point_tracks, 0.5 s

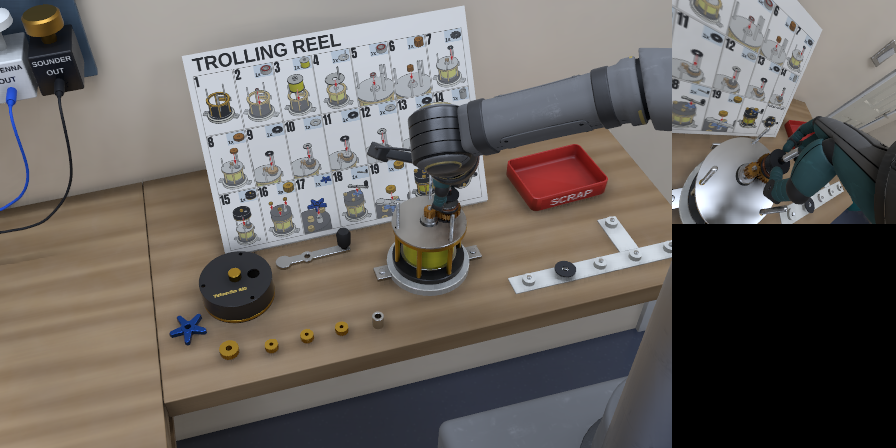R 152 -39 1031, -2 67 74, 51 -63 59, 15, tips 14 20 91, 15 57 92, 5 37 55. Base. Camera 1658, -6 -71 -70
0: (459.4, 126.5, 0.942)
1: (441.8, 202.1, 1.020)
2: (452.6, 186.5, 1.041)
3: (0.014, 0.020, 0.091)
4: (0.015, 0.057, 0.092)
5: (0.005, 0.037, 0.055)
base: (0.000, 0.000, 0.000)

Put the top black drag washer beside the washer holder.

0: (461.7, 93.9, 0.906)
1: (444.0, 173.9, 0.986)
2: (453.8, 160.1, 1.004)
3: (0.014, 0.022, 0.090)
4: (0.014, 0.053, 0.091)
